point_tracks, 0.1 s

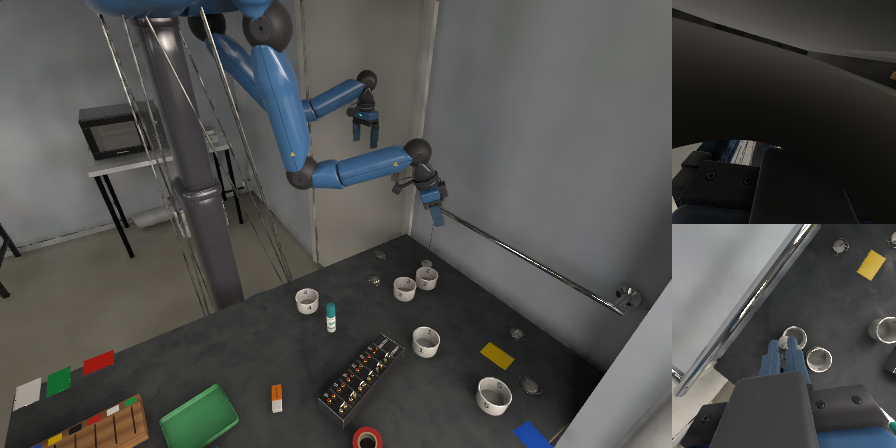R 304 -11 997, 40 80 46, -15 55 -82, 11. L 115 -327 1335, 2 84 55, 58 43 -69, 94. Base. Camera 1534, -2 -84 -55
0: (426.9, 184.8, 0.943)
1: (437.4, 216.4, 1.010)
2: (438.4, 222.0, 0.985)
10: (364.9, 109.5, 1.270)
11: (373.6, 144.4, 1.296)
12: (355.1, 136.7, 1.375)
base: (0.000, 0.000, 0.000)

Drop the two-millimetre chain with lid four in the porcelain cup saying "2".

0: (427.9, 186.3, 0.935)
1: (438.6, 218.3, 1.001)
2: (439.7, 223.5, 0.978)
10: (364.9, 109.5, 1.270)
11: (373.6, 144.3, 1.297)
12: (355.1, 136.7, 1.375)
